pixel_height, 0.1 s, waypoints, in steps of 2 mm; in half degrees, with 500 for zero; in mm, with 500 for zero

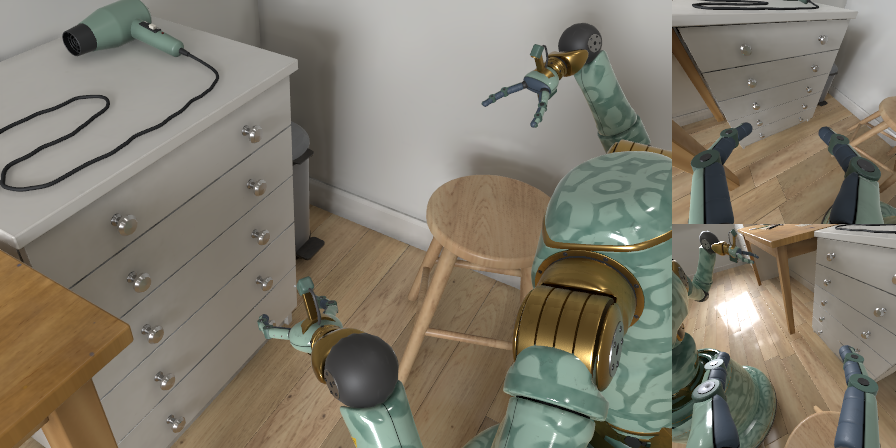R 287 491 878, -71 42 -57, -59 9 80, 83, tips 0 -50 96, 0 49 97. L -44 535 488, -43 42 80, 88 0 48, 53, tips 0 33 97, 0 -30 97. Camera 1263, 1 64 77, 100 -2 0

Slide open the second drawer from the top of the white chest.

R509111386500500500500 L250302345500486497492t500498501i500507499
